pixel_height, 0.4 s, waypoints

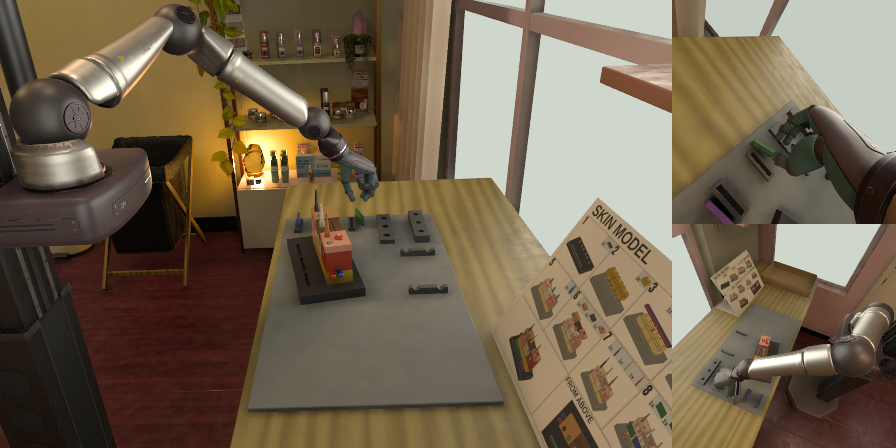R 38 526 1256, 0 100 0, 94 0 33, 16, tips 15 31 124, 24 62 125, 6 63 125, -10 40 66, -21 39 59. Base. Camera 615, -2 43 90, 100 4 0

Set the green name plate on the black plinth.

R359205056500503499501t500500500i500500500m500500499r500501500l500501499
